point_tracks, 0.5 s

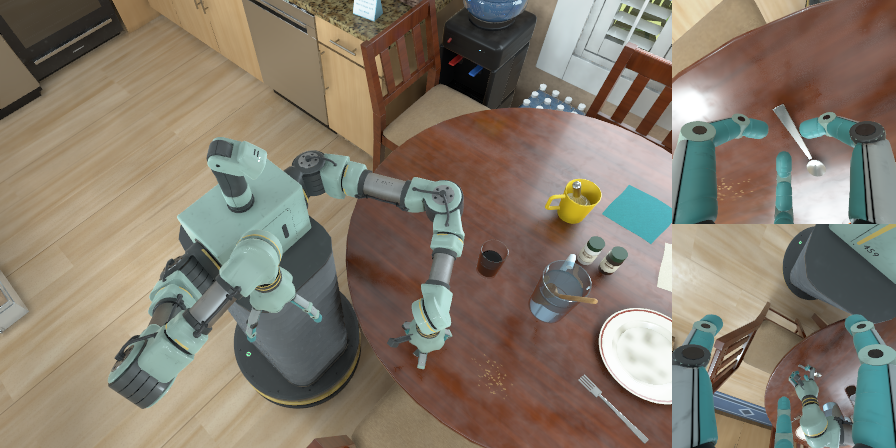R -118 182 1019, 8 53 85, 70 -63 33, 142, tips 0 -82 147, 71 41 147, -71 41 147. L 235 329 1279, 8 53 84, -72 -56 42, 38, tips 0 27 133, 23 -14 133, -23 -13 132. Camera 2221, -8 -53 -84
0: (268.7, 284.6, 0.918)
1: (250.9, 335.2, 0.992)
2: (306.8, 282.5, 1.046)
3: (0.000, -0.082, 0.147)
4: (0.071, 0.041, 0.147)
5: (-0.071, 0.041, 0.147)
10: (426.2, 330.5, 1.178)
11: (414.0, 338.8, 1.291)
12: (431.3, 353.2, 1.266)
13: (0.000, 0.027, 0.133)
14: (0.023, -0.014, 0.133)
15: (-0.023, -0.013, 0.132)

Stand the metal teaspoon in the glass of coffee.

0: (268.8, 284.7, 0.918)
1: (250.9, 335.3, 0.992)
2: (306.8, 282.6, 1.046)
10: (426.0, 331.0, 1.179)
11: (413.8, 339.2, 1.292)
12: (431.0, 353.6, 1.267)
13: (0.000, 0.028, 0.133)
14: (0.024, -0.014, 0.133)
15: (-0.024, -0.014, 0.133)
